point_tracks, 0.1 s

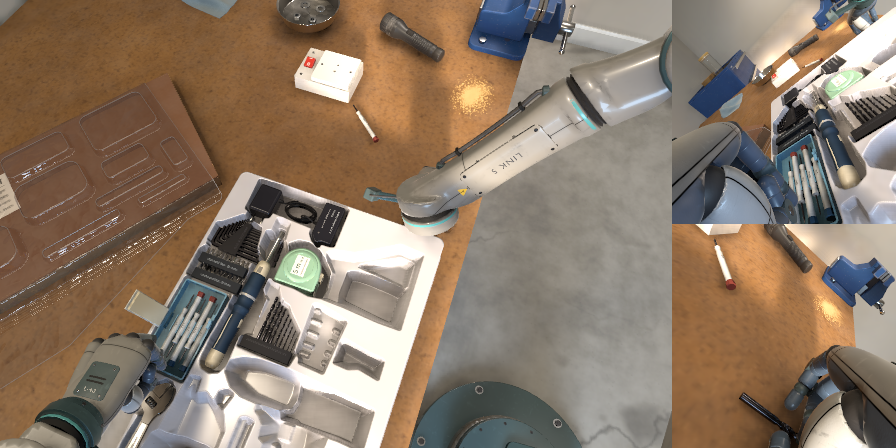R 162 -36 840, 2 44 90, 40 -83 40, 7, tips 17 29 104, 18 66 105, 7 36 87, -9 31 78, -18 32 70. L -242 193 597, 4 28 96, -20 94 -27, 0, tips 22 -45 80, 18 -50 119, 6 -36 86, -9 -32 78, -20 -32 71. Camera 738, -2 -44 -90
0: (430.5, 169.5, 0.733)
1: (417.4, 209.8, 0.835)
2: (421.9, 198.3, 0.846)
3: (0.017, 0.029, 0.104)
4: (0.018, 0.066, 0.105)
5: (0.007, 0.036, 0.087)
6: (-0.009, 0.031, 0.078)
7: (-0.018, 0.032, 0.070)
10: (109.8, 368.1, 0.482)
11: (154.8, 372.7, 0.594)
12: (159.3, 357.5, 0.600)
13: (0.022, -0.045, 0.080)
14: (0.018, -0.050, 0.119)
15: (0.006, -0.036, 0.086)
16: (-0.009, -0.032, 0.078)
17: (-0.020, -0.032, 0.071)

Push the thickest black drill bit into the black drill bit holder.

0: (430.5, 169.5, 0.733)
1: (417.6, 209.3, 0.835)
2: (421.7, 198.8, 0.845)
3: (0.017, 0.032, 0.104)
4: (0.018, 0.063, 0.104)
7: (-0.018, 0.033, 0.070)
10: (109.7, 368.2, 0.482)
11: (154.8, 372.8, 0.594)
12: (159.3, 357.6, 0.600)
13: (0.021, -0.045, 0.080)
14: (0.018, -0.050, 0.120)
15: (0.006, -0.036, 0.087)
